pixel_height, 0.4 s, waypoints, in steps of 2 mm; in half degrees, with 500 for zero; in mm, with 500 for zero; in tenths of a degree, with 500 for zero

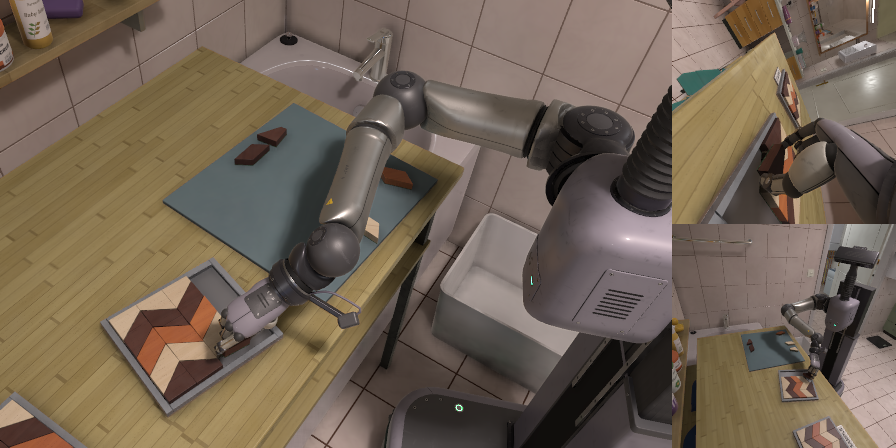R -80 770 453, -35 93 11, -74 -20 -64, 26, tips 12 13 104, 13 64 105, 5 38 53, -9 36 47. Base. Camera 1618, 6 75 66, 100 -8 0

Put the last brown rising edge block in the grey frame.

R234348414500500502485t501512498i501488498m500500500r500500500 B500500500
